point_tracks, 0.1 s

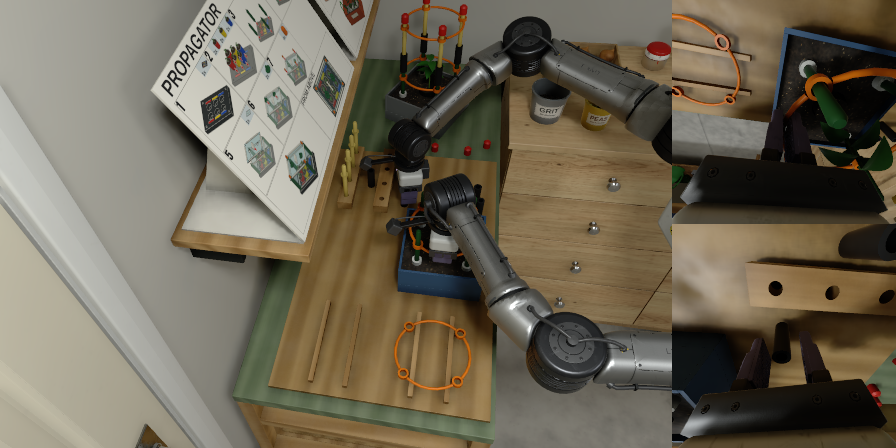R 175 -79 1393, 7 63 78, -6 -77 63, 38. L 218 61 1153, 8 63 77, 20 -77 61, 7. Base. Camera 1093, -7 -63 -77
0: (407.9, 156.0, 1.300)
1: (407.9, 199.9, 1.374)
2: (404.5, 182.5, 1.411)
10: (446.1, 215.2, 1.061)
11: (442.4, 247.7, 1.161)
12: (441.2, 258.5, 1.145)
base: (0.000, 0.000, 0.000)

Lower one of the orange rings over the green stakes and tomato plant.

0: (407.8, 159.5, 1.308)
1: (407.8, 202.9, 1.383)
2: (404.4, 185.6, 1.419)
10: (446.1, 215.0, 1.061)
11: (442.2, 249.1, 1.159)
12: (441.4, 256.9, 1.147)
